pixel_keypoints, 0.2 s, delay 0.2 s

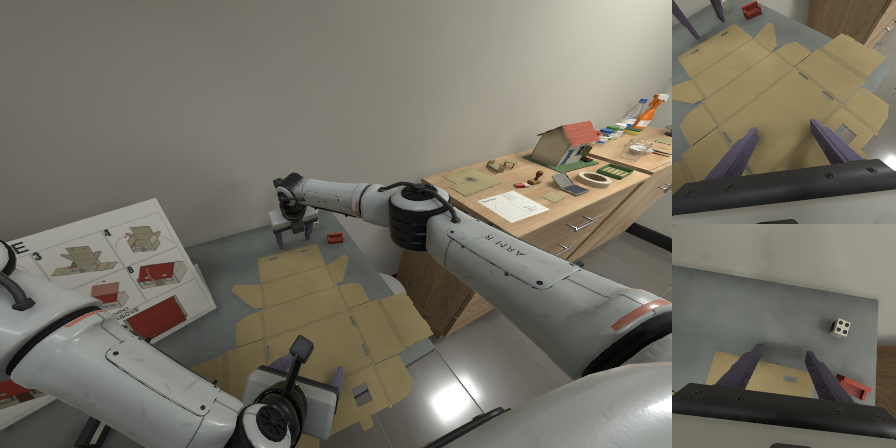R -138 53 743, -14 52 84, 90 -28 33, 80. L -46 295 461, 14 28 95, 97 16 -19, 96. Base. Camera 540, 0 -77 -64

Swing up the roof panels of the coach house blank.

R458501498 L459748520503725514451702514 B500500500
